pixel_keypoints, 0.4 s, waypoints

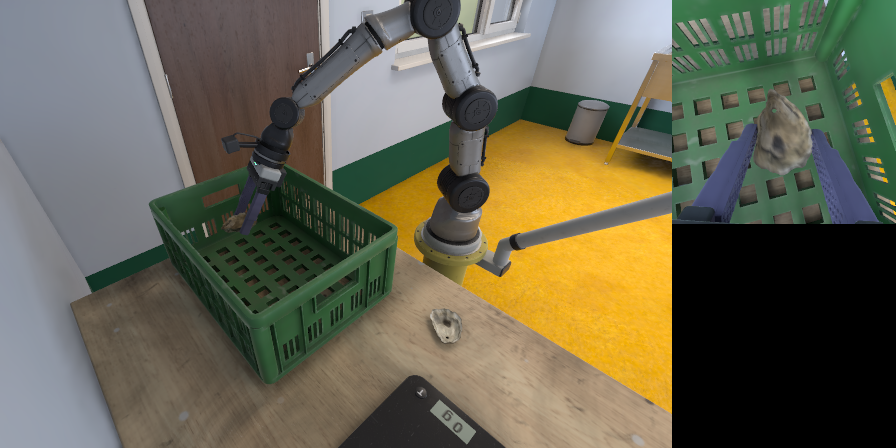R -194 -7 726, -44 82 35, -41 -54 74, 51. Camera 536, -1 -81 -59

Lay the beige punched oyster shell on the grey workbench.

R437387440420481445411459437
